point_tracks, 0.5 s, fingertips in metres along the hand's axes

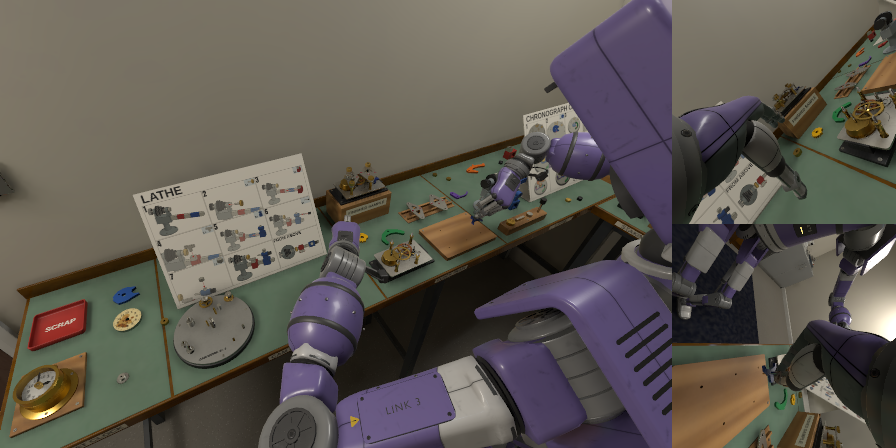R 405 -30 922, -54 53 65, -33 58 -74, 0, tips 15 37 124, 16 54 126, 6 43 72, -10 40 64. L 32 60 825, -2 36 93, -9 93 -36, 96, tips 15 12 123, 24 -105 124, 6 -106 125, -10 -40 66. Base. Camera 713, 0 -74 -67
0: (515.2, 187.2, 0.844)
1: (477.2, 210.6, 0.929)
2: (477.2, 214.5, 0.915)
3 thumb: (0.015, 0.037, 0.124)
4 index: (0.016, 0.054, 0.126)
5 middle: (0.006, 0.043, 0.072)
6 ring: (-0.010, 0.040, 0.064)
10: (350.7, 230.7, 0.713)
11: (345.7, 268.7, 0.805)
12: (349.1, 225.3, 0.846)
13 thumb: (0.015, 0.012, 0.123)
14 index: (0.024, -0.105, 0.124)
15 middle: (0.006, -0.106, 0.125)
16 ring: (-0.010, -0.040, 0.066)
base: (0.000, 0.000, 0.000)

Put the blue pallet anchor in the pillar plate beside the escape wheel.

0: (515.6, 186.2, 0.842)
1: (477.5, 209.8, 0.927)
2: (477.5, 213.7, 0.913)
3 thumb: (0.015, 0.040, 0.124)
4 index: (0.017, 0.051, 0.125)
5 middle: (0.006, 0.043, 0.071)
10: (350.9, 230.7, 0.714)
11: (345.7, 268.8, 0.805)
12: (349.1, 225.4, 0.846)
14 index: (0.024, -0.106, 0.124)
15 middle: (0.005, -0.106, 0.125)
